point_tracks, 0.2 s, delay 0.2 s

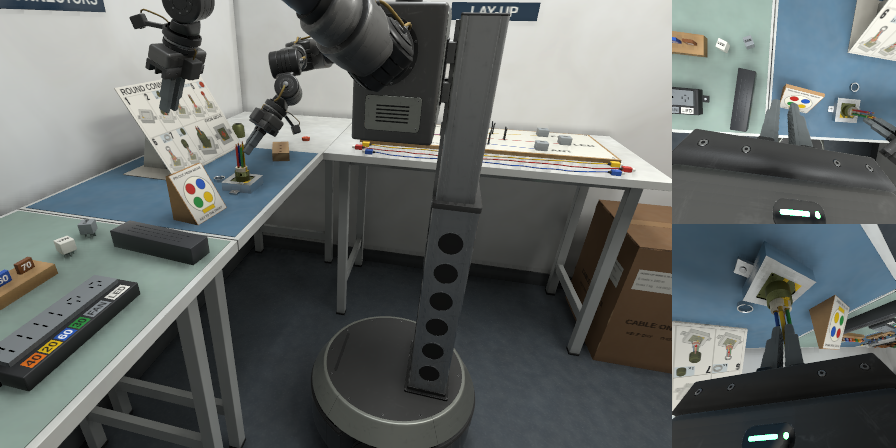R -256 -215 1146, -58 82 2, 52 39 -76, 5. L -347 -248 827, -40 74 54, 36 -42 84, 13. Base. Camera 1292, 1 -89 -45
0: (270.0, 114.3, 1.143)
1: (244.6, 147.4, 1.155)
2: (247.6, 149.6, 1.136)
10: (178.9, 46.9, 0.762)
11: (173.8, 102.3, 0.840)
12: (162.6, 104.9, 0.813)
base: (0.000, 0.000, 0.000)

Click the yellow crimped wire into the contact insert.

0: (270.2, 117.8, 1.148)
1: (245.1, 150.9, 1.159)
2: (247.6, 152.7, 1.143)
10: (179.0, 46.9, 0.762)
11: (173.9, 102.3, 0.841)
12: (162.5, 104.9, 0.813)
